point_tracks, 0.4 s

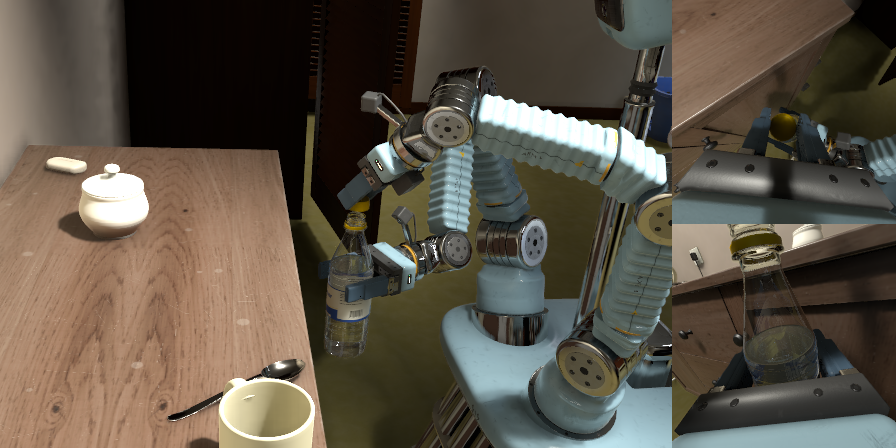R 5 93 1297, -85 19 -49, -53 -40 75, 73. L 33 -46 1218, -55 46 70, 66 -28 70, 36. Camera 1398, 7 -90 -43
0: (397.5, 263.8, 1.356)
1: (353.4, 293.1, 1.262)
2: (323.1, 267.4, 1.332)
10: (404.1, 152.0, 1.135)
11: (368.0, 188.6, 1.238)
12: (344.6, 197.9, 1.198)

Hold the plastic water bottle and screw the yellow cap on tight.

0: (397.5, 263.3, 1.356)
1: (352.4, 291.8, 1.264)
2: (324.0, 267.5, 1.329)
10: (416.7, 157.8, 1.145)
11: (378.7, 194.1, 1.246)
12: (359.4, 201.8, 1.214)
